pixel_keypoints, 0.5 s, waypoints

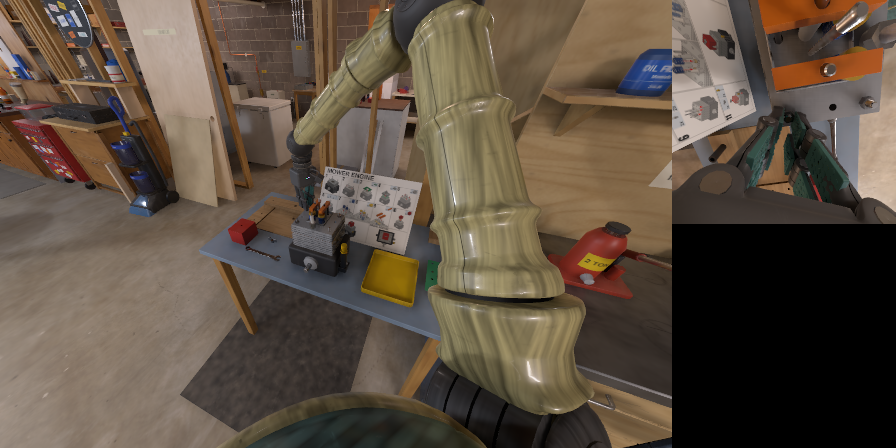R -114 -80 860, 0 78 62, -75 41 -51, 12. Base. Head -32 38. Camera 683, 0 -79 -62

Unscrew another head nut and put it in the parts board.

R466428484468469483469474484 B500500500 E501500
